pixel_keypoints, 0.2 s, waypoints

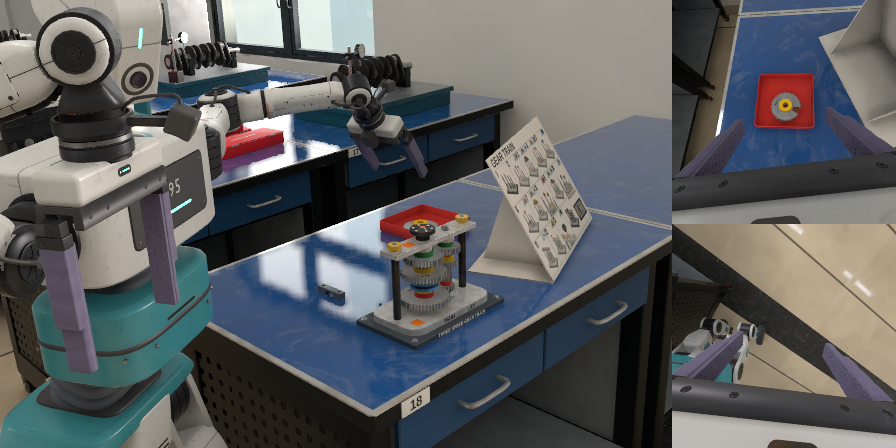R -198 94 753, 6 94 34, -34 34 -88, 128. L 150 -137 1908, 41 59 70, 78 17 -60, 128. Base. Camera 731, -6 -94 -34

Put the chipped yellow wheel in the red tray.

done
